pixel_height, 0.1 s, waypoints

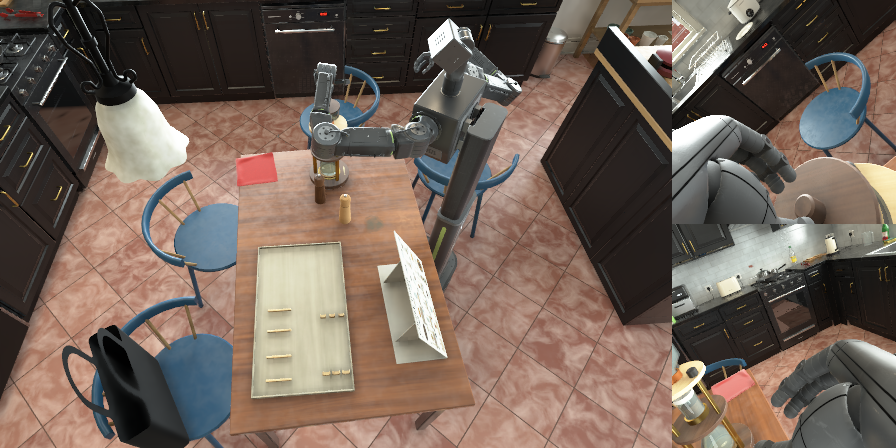R 377 1068 1620, -53 50 -68, -79 0 62, 27, tips 13 20 105, 18 59 106, 3 59 106, -11 60 102, -23 61 92. L -34 1037 1384, 0 100 0, 9 0 -100, 28, tips 13 -19 104, 18 -60 105, 4 -59 105, -10 -60 102, -23 -62 92. Base. Camera 1516, 0 81 58, 100 0 0

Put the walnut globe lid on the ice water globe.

R419069448500500500501t500499500i501499500r500499500l500500500 L335097499500500501499t500500500i500501500m499500500r500500500l499500500 B500500500
